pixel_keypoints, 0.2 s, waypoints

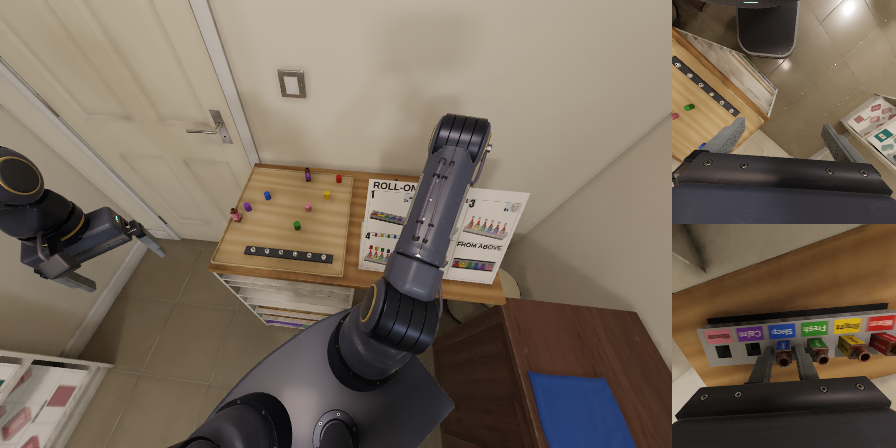R 365 -117 908, 0 57 82, -95 -27 18, 31. L -391 80 450, 0 57 82, -82 47 -33, 110. Base. Head -35 55. Camera 739, 0 -57 -82

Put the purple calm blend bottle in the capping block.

R607415497603454497589450497 L231511498249592499326537499 B500500500 E502499
